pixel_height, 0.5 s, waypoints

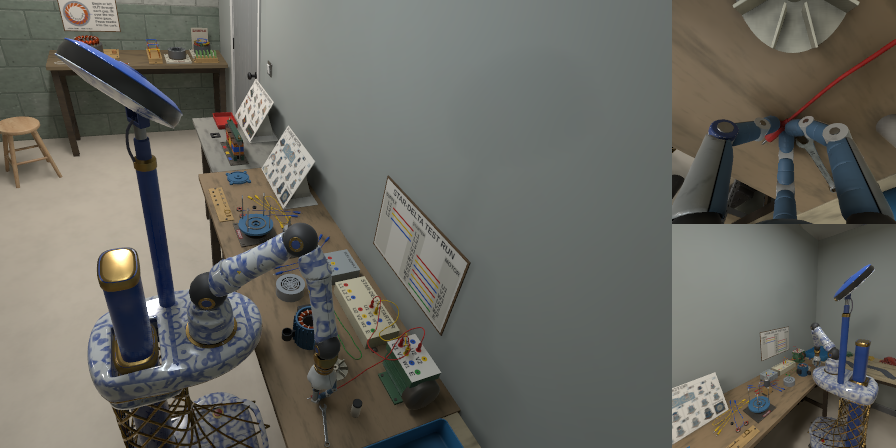R 93 1289 814, -1 100 1, 61 1 -79, 5, tips 0 -14 142, 6 6 141, -5 6 141. Base. Camera 1302, 7 59 80, 99 -11 0

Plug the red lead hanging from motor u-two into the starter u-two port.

R319388050499500500495t500515494i486489490m513489491 B500500500
